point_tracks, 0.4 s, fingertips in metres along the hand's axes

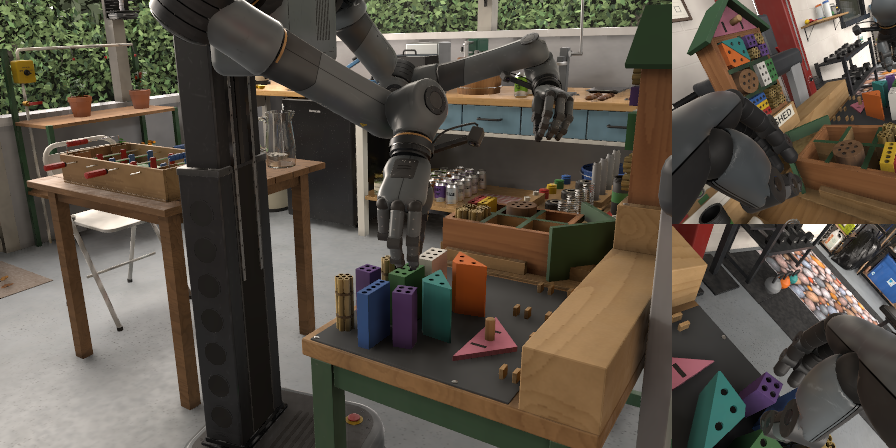R 109 40 904, 3 96 29, -35 28 -89, 36, tips 17 21 124, 26 73 124, 6 72 125, -13 40 66. L 446 -197 1368, -24 95 -19, -18 14 97, 10, tips 17 -34 123, 25 -60 124, 6 -60 125, -14 -60 121. Base. Camera 441, -3 -96 -29
0: (411.0, 168.8, 0.870)
1: (415.6, 245.2, 0.929)
2: (406.0, 257.6, 0.880)
3 thumb: (0.017, 0.021, 0.124)
4 index: (0.026, 0.073, 0.124)
5 middle: (0.006, 0.072, 0.125)
6 ring: (-0.013, 0.040, 0.066)
10: (551.2, 81.3, 1.390)
11: (537.8, 133.8, 1.383)
12: (544.6, 129.8, 1.354)
13 thumb: (0.017, -0.034, 0.123)
14 index: (0.025, -0.060, 0.124)
15 middle: (0.006, -0.060, 0.125)
16 ring: (-0.014, -0.060, 0.121)
base: (0.000, 0.000, 0.000)

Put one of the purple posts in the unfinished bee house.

0: (403.5, 189.9, 0.853)
1: (409.4, 266.4, 0.912)
2: (397.8, 280.0, 0.863)
3 thumb: (0.017, 0.021, 0.123)
5 middle: (0.006, 0.073, 0.125)
10: (551.2, 81.5, 1.391)
11: (537.9, 134.0, 1.383)
12: (544.6, 130.1, 1.354)
13 thumb: (0.016, -0.034, 0.124)
14 index: (0.024, -0.060, 0.125)
